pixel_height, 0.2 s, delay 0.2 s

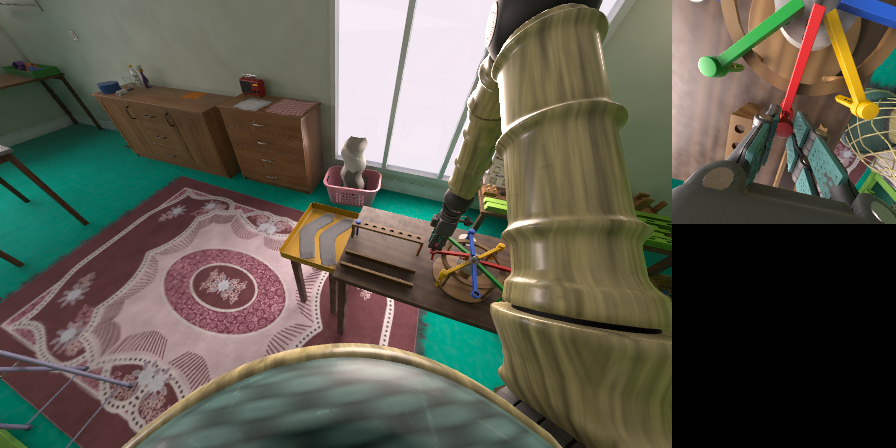R 395 695 566, 1 100 2, -37 2 -93, 20. Base. Head -8 46. Camera 871, 0 72 69, 100 0 0

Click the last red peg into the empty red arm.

R435243166500500500480 B500500500 E501500
